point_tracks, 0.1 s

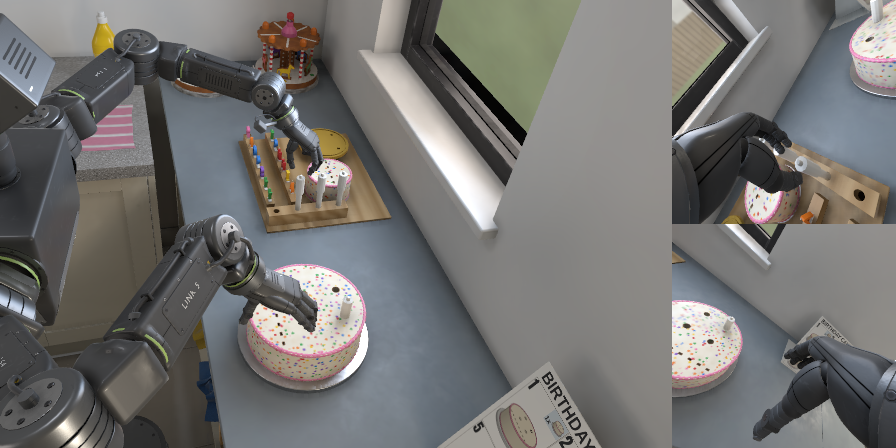R -92 145 915, -12 73 67, 98 -2 20, 81, tips 13 -10 103, 18 89 104, 3 90 105, -11 90 102, -24 88 86. L -82 -137 1419, -12 74 67, -97 -24 9, 33, tips 13 -16 105, 20 -62 106, 6 -61 106, -8 -34 55, -18 -33 50. Base. Camera 1909, 12 -74 -67
0: (280.3, 263.1, 0.835)
1: (242.8, 318.1, 0.905)
2: (307.7, 314.9, 0.925)
3: (0.013, -0.010, 0.103)
4: (0.018, 0.089, 0.104)
5: (0.003, 0.090, 0.105)
6: (-0.011, 0.090, 0.102)
7: (-0.024, 0.088, 0.086)
10: (305.5, 123.8, 1.339)
11: (290.5, 163.6, 1.421)
12: (311.5, 168.7, 1.417)
13: (0.013, -0.016, 0.105)
14: (0.020, -0.062, 0.106)
15: (0.006, -0.061, 0.106)
16: (-0.008, -0.034, 0.055)
17: (-0.018, -0.033, 0.050)
base: (0.000, 0.000, 0.000)

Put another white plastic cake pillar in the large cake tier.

0: (280.5, 263.4, 0.834)
1: (242.9, 318.2, 0.905)
2: (307.8, 315.0, 0.925)
10: (304.9, 131.4, 1.351)
11: (291.9, 170.8, 1.433)
12: (309.2, 175.0, 1.429)
13: (0.013, -0.021, 0.104)
14: (0.020, -0.058, 0.105)
15: (0.006, -0.059, 0.105)
